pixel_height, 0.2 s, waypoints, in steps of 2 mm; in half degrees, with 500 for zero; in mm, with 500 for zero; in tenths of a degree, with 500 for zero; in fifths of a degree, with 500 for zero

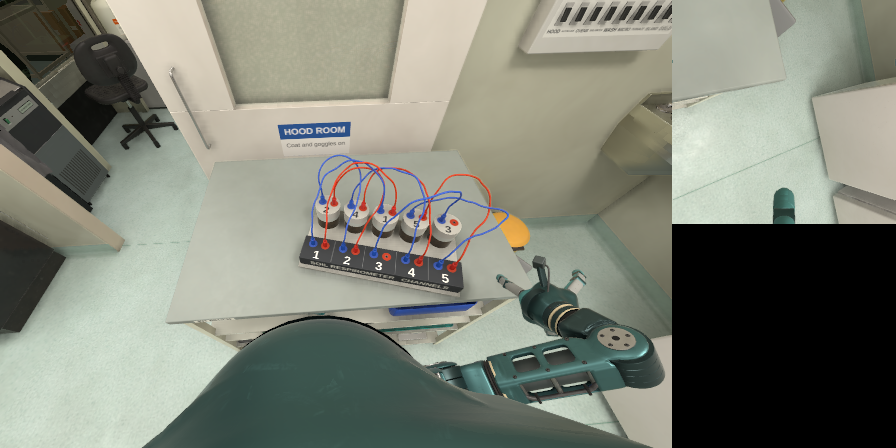R 486 578 209, 54 69 48, 79 -22 -57, 148, tips 0 -84 153, 73 42 152, -73 42 153. Base. Head -8 54. Camera 1570, 0 81 58, 100 0 0

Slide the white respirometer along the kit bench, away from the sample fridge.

R537295493500510516500t500500499i500500500m500500500 B500500500
